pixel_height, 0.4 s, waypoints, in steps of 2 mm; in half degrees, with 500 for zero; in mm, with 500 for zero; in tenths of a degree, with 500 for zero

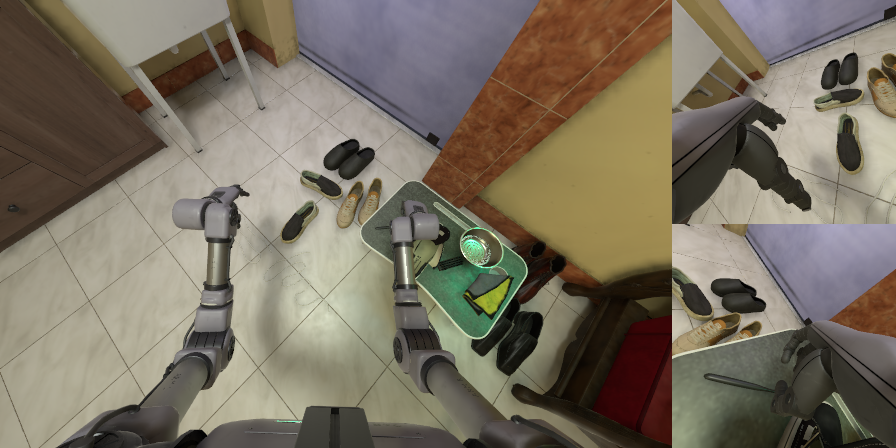R 258 794 329, 0 100 0, 20 0 98, 14, tips 16 26 108, 23 67 109, 5 43 75, -11 40 66, -27 38 59. L -321 687 320, 0 100 0, -3 0 -100, 96, tips 15 12 123, 26 -105 124, 5 -106 125, -11 -40 66, -27 -38 59. Base. Camera 1142, 0 93 36, 100 0 0

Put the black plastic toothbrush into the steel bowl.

R395227127501503500501t500499499i500501500m500500500r500500500l500500501 L240208227t500500500r500500500l500500501 B500500500
